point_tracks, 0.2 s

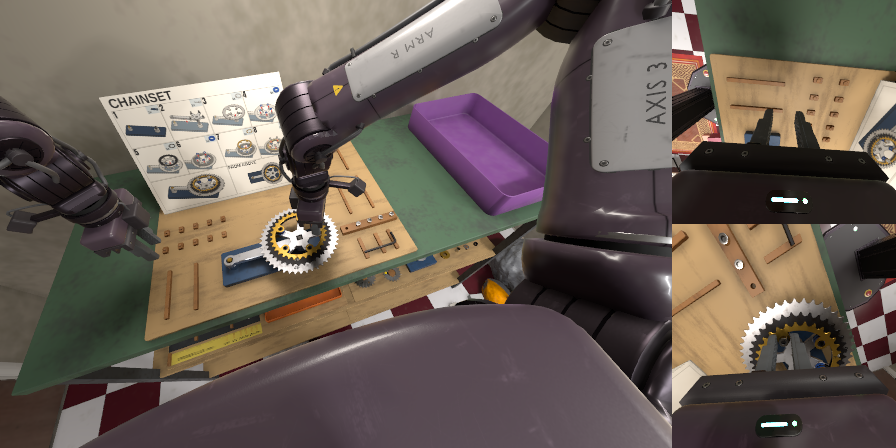R -46 3 532, 0 56 83, -6 82 -56, 19. L -388 50 472, 0 57 82, -33 -78 54, 30. Base. Camera 1388, 0 -56 -83
0: (311.3, 189.7, 0.433)
1: (316.7, 217.7, 0.543)
2: (314.8, 231.3, 0.521)
10: (102.0, 211.9, 0.373)
11: (152.0, 236.9, 0.485)
12: (149.4, 256.8, 0.458)
base: (0.000, 0.000, 0.000)

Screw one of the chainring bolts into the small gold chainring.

0: (311.8, 189.3, 0.432)
1: (313.1, 218.0, 0.541)
2: (319.2, 230.4, 0.522)
10: (101.8, 211.8, 0.373)
11: (151.9, 236.9, 0.485)
12: (149.3, 256.7, 0.458)
